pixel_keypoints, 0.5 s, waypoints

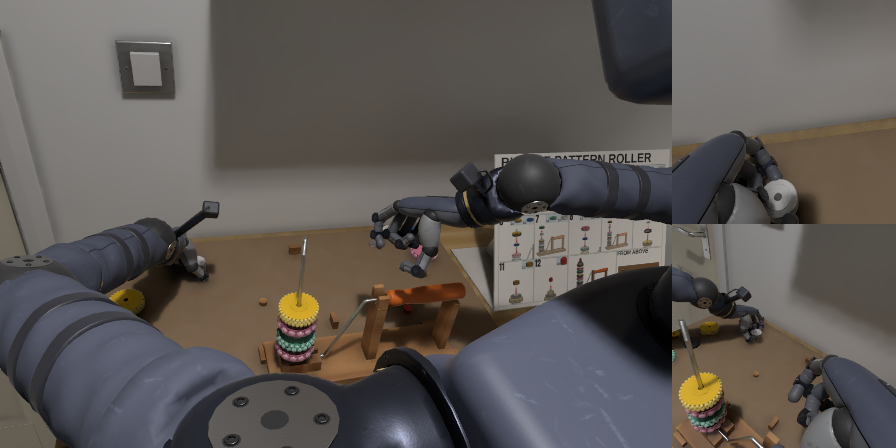R 77 54 730, -48 83 28, -56 -53 63, 26, tips 16 18 106, 16 75 107, 6 44 74, -10 40 66, -21 39 60. L -266 82 976, 29 62 73, 50 55 -67, 18, tips 17 -23 106, 17 -68 107, 6 -44 68, -10 -40 61, -21 -40 55. Base. Camera 670, 11 -81 -58

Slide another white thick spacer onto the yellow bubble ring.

R595449499t499499501i500500500m500500500r500500499l500500500 L330488484365552490362542480t500489496i502513495m500500496r500499497l500500498 B500500500
